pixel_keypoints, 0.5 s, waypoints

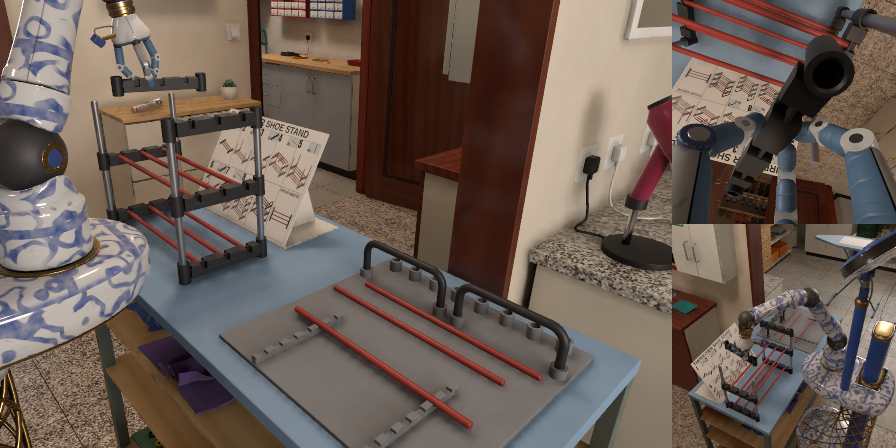R -457 -349 1248, 18 85 50, -51 -35 79, 24, tips 0 -28 147, 13 10 143, -12 10 143. Base. Camera 1366, 2 -92 -40

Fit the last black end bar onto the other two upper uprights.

R267210535288285541284283529t500520491i500488498m503485495 B500500500
